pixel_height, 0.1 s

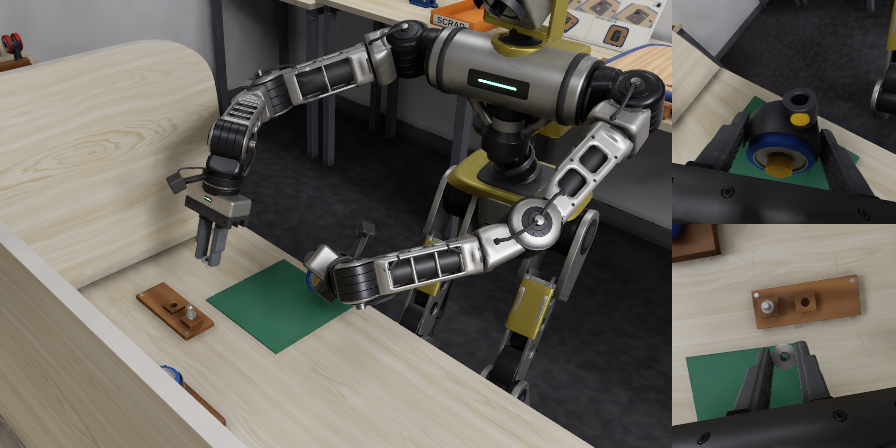R -211 721 1035, -21 95 -23, -75 -1 66, 24. L -6 770 1057, -22 52 83, 76 62 -19, 68. Camera 835, 1 53 85, 100 -2 0

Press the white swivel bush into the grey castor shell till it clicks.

R239249116501481499487 L324271064510486489488
